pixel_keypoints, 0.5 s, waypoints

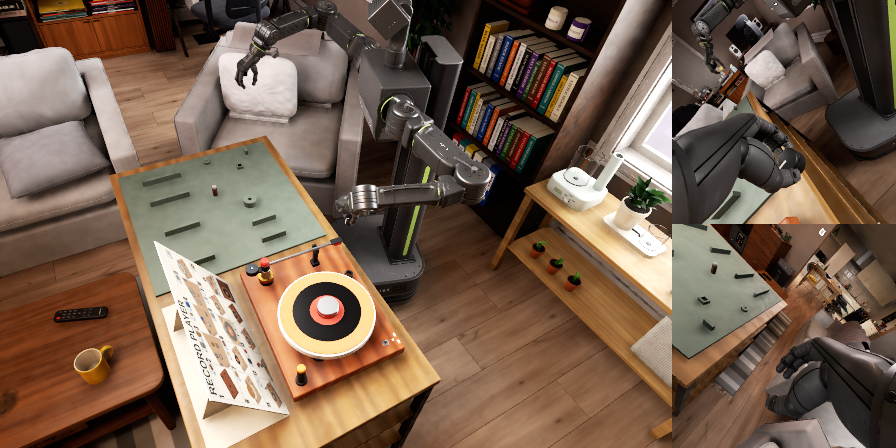R -339 -542 1705, -6 68 73, -85 35 -40, 31, tips 13 18 105, 20 61 105, 6 61 106, -8 34 56, -18 32 50. L 43 -19 1369, -7 68 73, 36 70 -62, 22, tips 13 -21 104, 20 -56 105, 4 -55 106, -8 -36 47, -18 -35 43. Base. Camera 1067, 6 -69 -73

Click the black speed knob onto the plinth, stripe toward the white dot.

R409246500417288499407292501t500500500m500500500l500500499 L552492430549537441541532429t502474491i498514496m500513495r500501500l500500500 B500500500
